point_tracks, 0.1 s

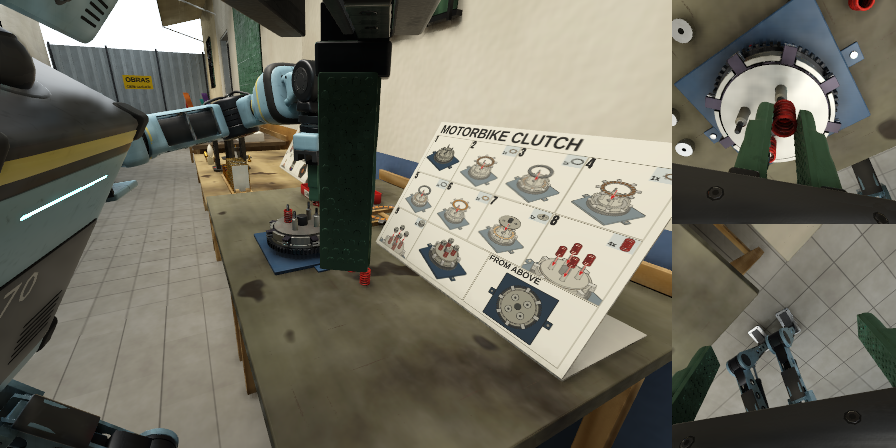R -5 28 76, -1 93 36, -14 36 -92, 110. L -38 -63 648, -2 93 37, -35 34 -87, 18. Base. Camera 307, 1 -93 -36
0: (301.0, -597.3, 0.032)
1: (345.6, 235.0, 0.136)
2: (112.4, 1042.4, 0.020)
10: (316.1, 131.4, 0.605)
11: (312.5, 194.5, 0.632)
12: (320.0, 189.8, 0.665)
base: (0.000, 0.000, 0.000)

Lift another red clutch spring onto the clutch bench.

0: (301.4, -599.1, 0.032)
1: (345.7, 234.8, 0.136)
2: (113.0, 1041.5, 0.020)
10: (326.8, 123.1, 0.576)
11: (323.6, 188.9, 0.608)
12: (328.8, 185.6, 0.632)
